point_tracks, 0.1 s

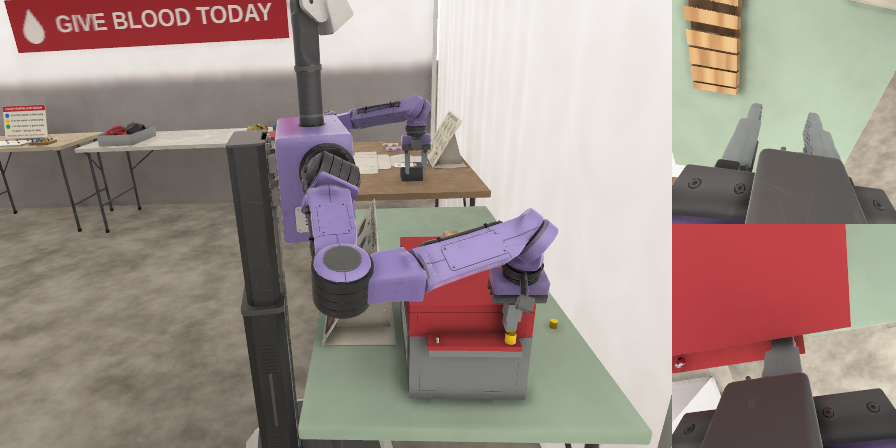R 340 193 889, 6 83 55, 100 -1 -9, 0. L 279 -190 1589, 5 93 36, -100 2 9, 45. Base. Camera 724, -5 -93 -36
0: (519.0, 274.4, 0.823)
1: (503.6, 321.5, 0.890)
2: (514.2, 321.6, 0.888)
10: (415.0, 134.3, 1.546)
11: (405.2, 169.0, 1.592)
12: (424.1, 168.3, 1.587)
base: (0.000, 0.000, 0.000)

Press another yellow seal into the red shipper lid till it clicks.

0: (518.9, 275.4, 0.824)
1: (503.6, 322.4, 0.891)
2: (514.1, 322.5, 0.889)
10: (414.9, 134.2, 1.546)
11: (405.2, 168.9, 1.592)
12: (424.1, 168.3, 1.586)
